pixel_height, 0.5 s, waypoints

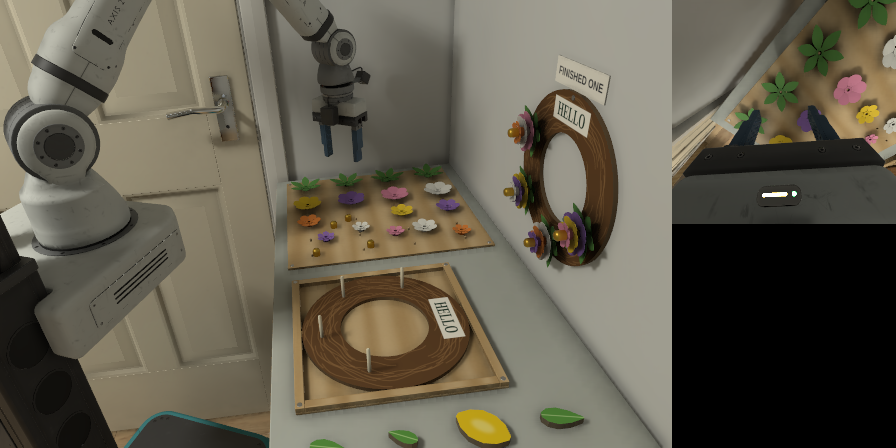R -18 413 1037, 1 100 0, 82 -1 -58, 67. Base. Camera 499, -4 50 87, 100 8 0

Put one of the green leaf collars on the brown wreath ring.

R343168039501506500500 B500500500
